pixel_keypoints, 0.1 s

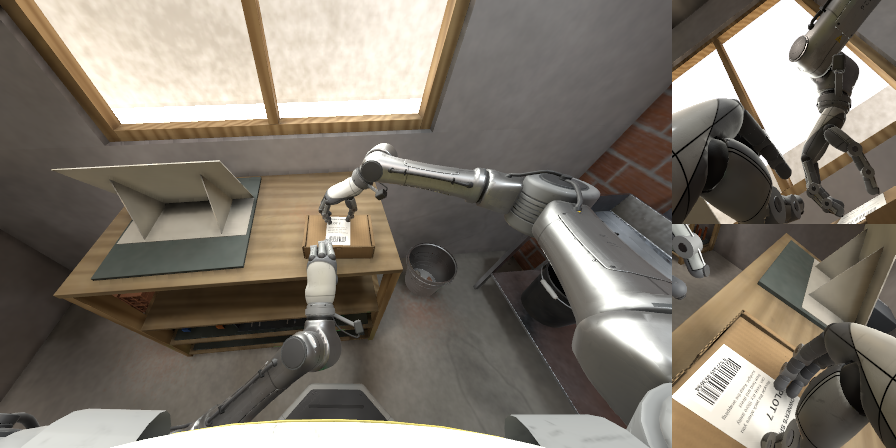R 9 -16 721, 0 67 74, -100 0 0, 43, tips 14 21 134, 25 79 135, 7 82 137, -11 81 132. L -22 67 596, -2 -46 89, 1 89 46, 9, tips 16 -33 134, 16 -69 136, 7 -47 80, -11 -43 71. Base. Head 1 48. Camera 1389, 0 -67 -74

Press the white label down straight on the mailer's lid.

R502446477509490479493490480t500501500i500500500m499499499r500500500 L463578459474537466474524465t500500500i500501500m500500500r500499500 B500500500
